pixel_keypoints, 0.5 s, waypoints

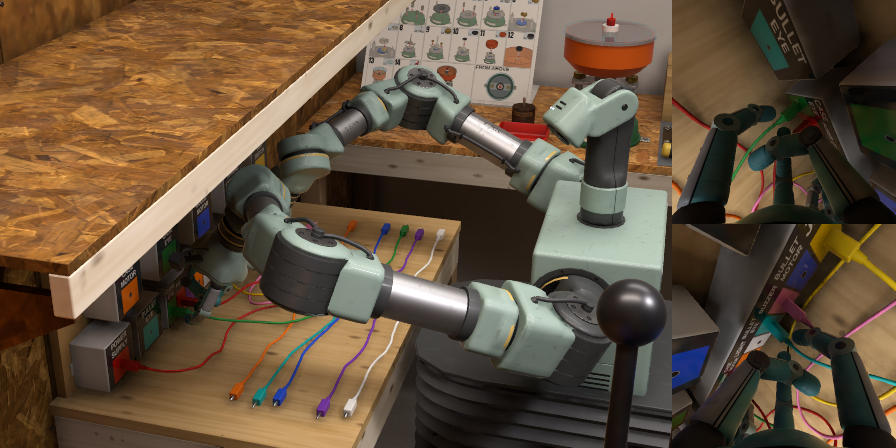R -176 62 1788, -52 71 47, 82 57 5, 29, tips 0 28 101, 17 10 146, -17 10 146. L -228 131 1642, -48 72 50, -83 -56 1, 28, tips 0 -28 102, 17 -10 146, -17 -10 146. Base. Camera 846, -1 -91 -42

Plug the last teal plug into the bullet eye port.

R435470498390534498411556498t500500500i500500500m500500500 L392534495345601495373629495t500500500i500500500m500500500 B500500500
